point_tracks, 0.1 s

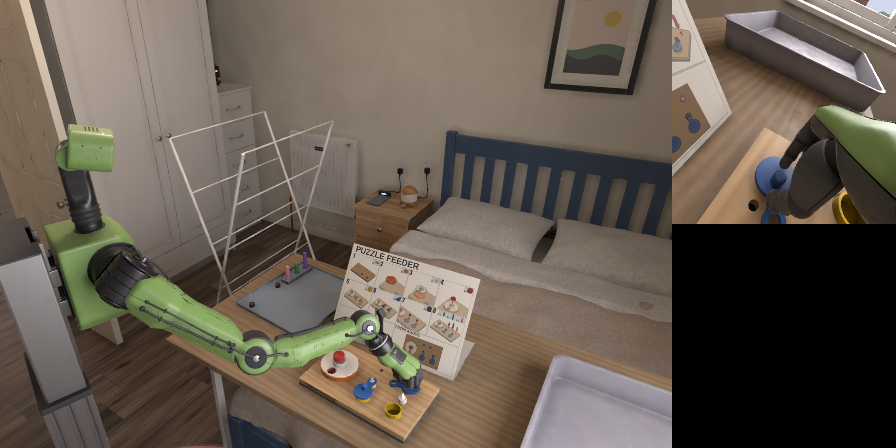R 195 431 1271, 14 80 58, 84 22 -50, 16, tips 15 25 124, 15 68 126, 7 44 74, -10 41 66. Base. Camera 995, -2 -90 -44
0: (404.2, 352.5, 1.201)
1: (400.4, 377.9, 1.280)
2: (412.4, 383.1, 1.262)
3: (0.015, 0.025, 0.124)
4: (0.015, 0.068, 0.126)
5: (0.007, 0.044, 0.074)
6: (-0.010, 0.041, 0.066)
base: (0.000, 0.000, 0.000)

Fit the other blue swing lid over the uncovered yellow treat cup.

0: (406.9, 349.1, 1.208)
1: (400.1, 378.0, 1.278)
2: (412.8, 382.1, 1.263)
5: (0.007, 0.044, 0.075)
base: (0.000, 0.000, 0.001)
